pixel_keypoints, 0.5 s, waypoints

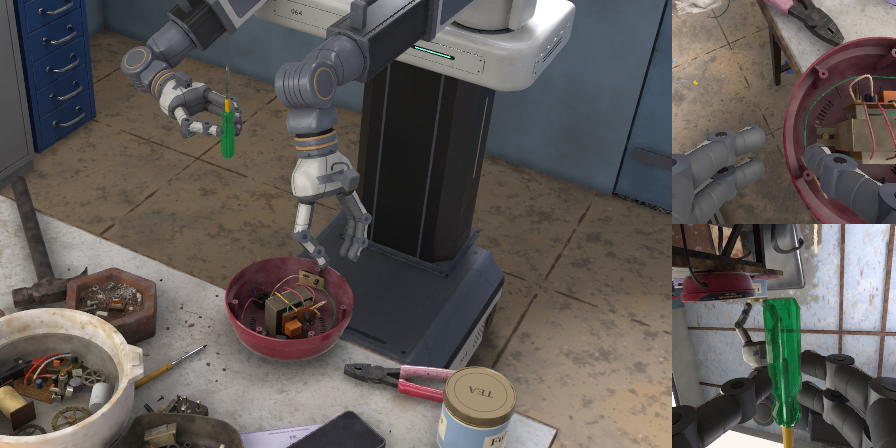R -187 -162 1658, 66 48 -57, 75 -37 55, 14, tips 0 -15 144, 12 17 147, -12 15 146. L 0 41 1420, 17 95 26, -84 28 -46, 26, tips 0 22 145, 12 -21 146, -12 -21 146. Camera 1753, 6 -80 -60

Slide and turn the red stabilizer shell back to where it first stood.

R347311500383357502393350498t500520490i500482493m500484493 L489461506489588505517572507t500500500i500500500m500500500
